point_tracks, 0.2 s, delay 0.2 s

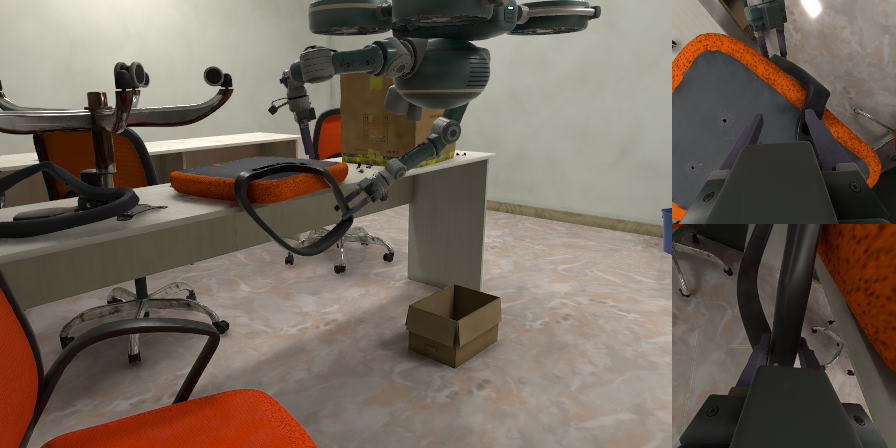R 18 -40 1746, -79 61 -7, -50 -57 65, 39. L -83 -222 1651, 19 92 34, 21 30 -93, 62. Camera 1075, -1 -97 -25
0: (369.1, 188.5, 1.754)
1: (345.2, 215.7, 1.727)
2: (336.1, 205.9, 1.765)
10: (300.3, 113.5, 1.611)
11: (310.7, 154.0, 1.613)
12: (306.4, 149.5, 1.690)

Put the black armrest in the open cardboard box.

0: (369.2, 188.6, 1.754)
1: (344.6, 215.1, 1.730)
2: (337.1, 206.9, 1.762)
10: (298.8, 114.3, 1.576)
11: (306.5, 156.1, 1.573)
12: (309.0, 150.9, 1.651)
